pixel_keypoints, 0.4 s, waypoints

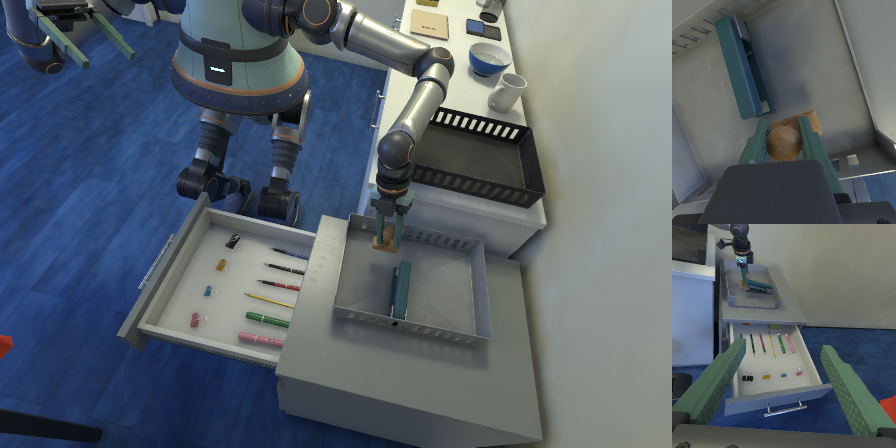R -424 -310 627, 68 73 9, -46 52 -72, 80. L 121 39 789, 3 79 61, -90 -24 37, 29. Camera 1343, 12 -57 -81

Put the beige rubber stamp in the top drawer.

R222172500 L491488478486549470492556480
